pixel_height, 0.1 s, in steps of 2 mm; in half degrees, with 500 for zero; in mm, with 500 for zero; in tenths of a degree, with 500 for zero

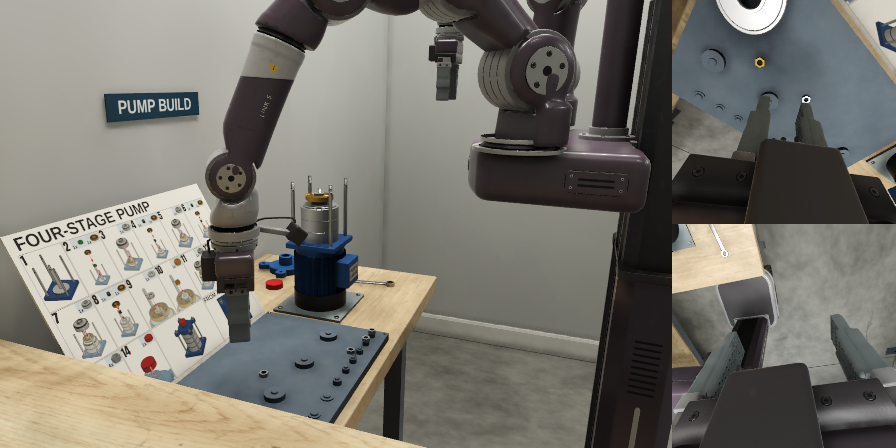R 266 24 1300, -1 100 0, 37 0 93, 94. L -138 338 694, 1 100 2, -15 -1 99, 30. Base. Camera 1180, 0 26 97, 100 0 0

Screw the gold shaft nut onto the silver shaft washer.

R446094578500500500500 L229357406499494501500
